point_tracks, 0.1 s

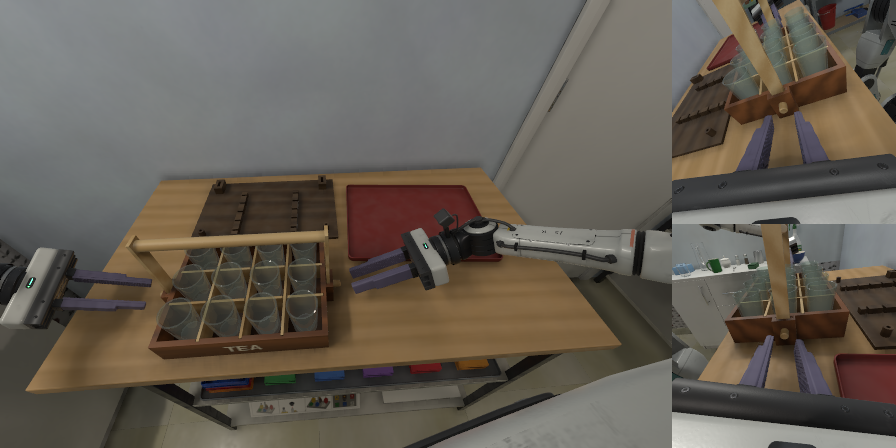R 45 115 555, -92 35 14, -7 -52 85, 34. L -388 139 529, 85 21 49, 8 86 -50, 34. Base. Head -17 46. Camera 521, 0 -70 -72
0: (411.9, 259.1, 0.538)
1: (358.3, 287.4, 0.532)
2: (354.9, 269.6, 0.578)
10: (58.9, 287.6, 0.470)
11: (136.6, 306.6, 0.515)
12: (144.4, 279.8, 0.542)
base: (0.000, 0.000, 0.000)
head: (-0.300, 0.798)

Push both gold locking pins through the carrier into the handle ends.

0: (421.8, 246.2, 0.523)
1: (366.7, 275.3, 0.517)
2: (362.5, 257.9, 0.563)
10: (32.6, 282.9, 0.442)
11: (117.2, 303.4, 0.488)
12: (126.3, 275.4, 0.514)
head: (-0.297, 0.798)
